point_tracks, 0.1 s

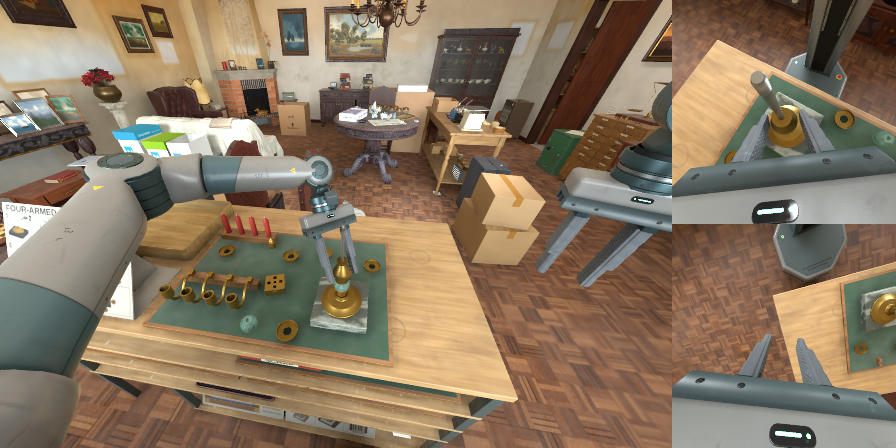R 391 79 384, 0 80 60, -85 -31 42, 46. L 16 124 569, 25 95 17, -88 29 -38, 55. Base. Camera 1443, 0 -80 -60
0: (615.7, 211.1, 0.312)
1: (588.7, 277.2, 0.370)
2: (539.2, 261.7, 0.398)
10: (329.3, 227.1, 0.549)
11: (328.1, 277.7, 0.555)
12: (353.6, 266.5, 0.584)
base: (0.000, 0.000, 0.000)

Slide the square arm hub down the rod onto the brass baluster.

0: (615.6, 211.1, 0.312)
1: (588.7, 277.2, 0.370)
2: (539.1, 261.7, 0.398)
10: (329.0, 213.9, 0.526)
11: (327.8, 266.9, 0.532)
12: (354.4, 255.8, 0.560)
